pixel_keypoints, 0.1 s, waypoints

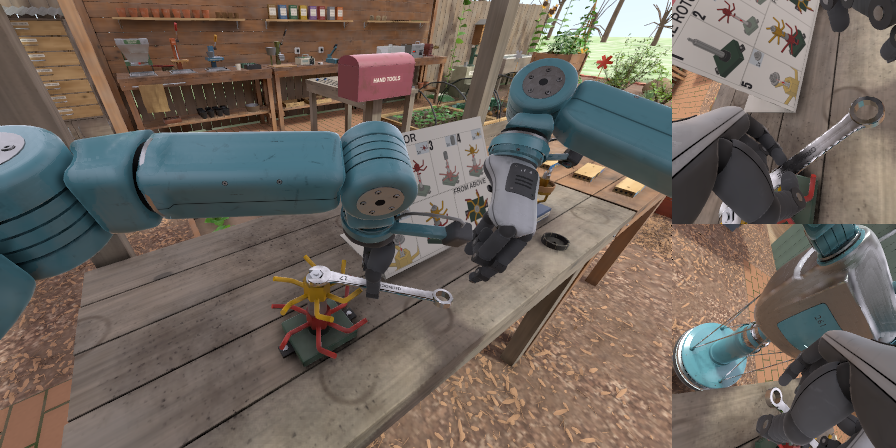R 193 50 391, -25 75 61, -26 56 -79, 26, tips 15 18 125, 15 75 126, 7 43 74. L 54 97 424, -6 93 37, -16 36 -92, 4, tips 18 -33 107, 18 -59 108, 6 -45 63. Base. Head -4 35. Camera 461, 0 -82 -57

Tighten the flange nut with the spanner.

R668492488613571496615610486t500500500i500500500m500500500 L544482502533599507534588497t500494496i501504498m500500500 B500500500
